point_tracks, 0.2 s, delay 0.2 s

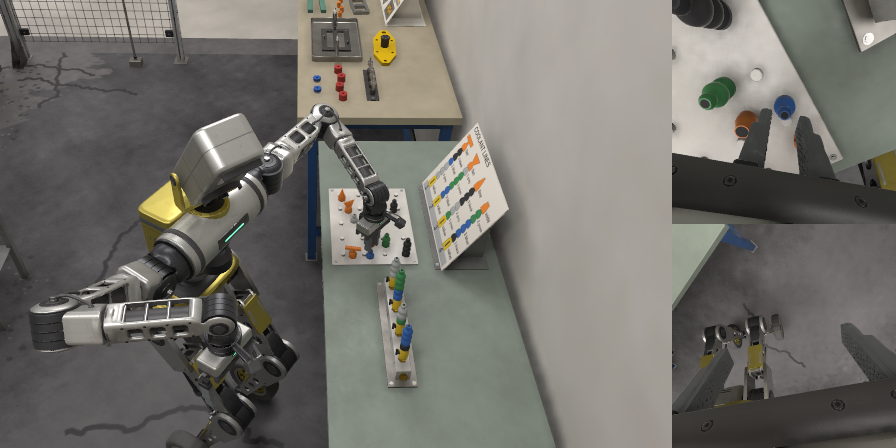R -215 311 1247, -3 72 70, -50 59 -63, 110. L 110 63 1905, -3 71 70, -66 52 -55, 26. Base. Camera 2193, 3 -72 -70
0: (223.2, 342.2, 1.163)
1: (247.8, 353.5, 1.288)
2: (208.3, 401.6, 1.206)
10: (373.2, 215.4, 1.821)
11: (365.9, 247.5, 1.893)
12: (375.1, 239.6, 1.918)
base: (0.000, 0.000, 0.000)

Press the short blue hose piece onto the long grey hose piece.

0: (223.1, 342.2, 1.163)
1: (247.7, 353.5, 1.288)
2: (208.2, 401.6, 1.206)
10: (372.5, 221.6, 1.839)
11: (365.3, 253.2, 1.910)
12: (374.4, 245.3, 1.936)
